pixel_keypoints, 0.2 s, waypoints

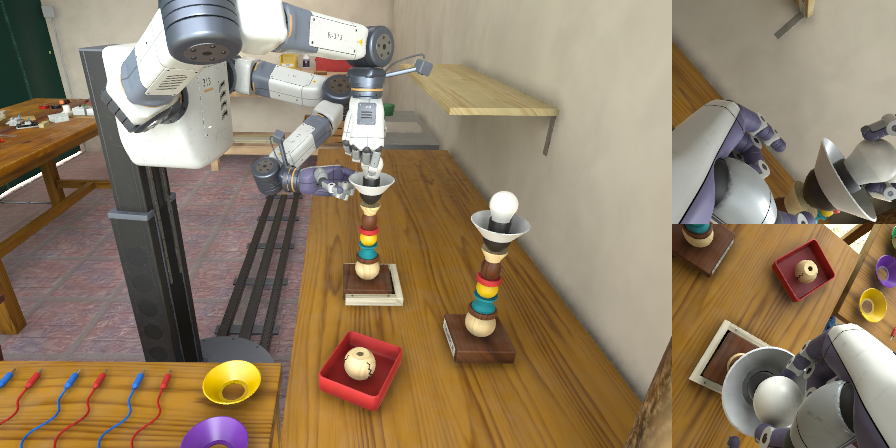R 73 -123 884, 4 55 83, -8 83 -55, 27, tips 17 18 125, 14 75 125, 6 45 63, -10 43 56, -22 42 50. L 36 -86 966, 60 36 -71, -80 26 -54, 40, tips 15 -9 124, 15 -85 125, 7 -43 74, -10 -40 66, -21 -39 59. Base. Camera 588, 1 -89 -45

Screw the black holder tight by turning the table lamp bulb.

R551342504530394500539423499t499498500i500503500m500500500r500499500l500500500 L484419500505446502524437498t500500500i500500500m500500500r500500500l500500499 B500500500
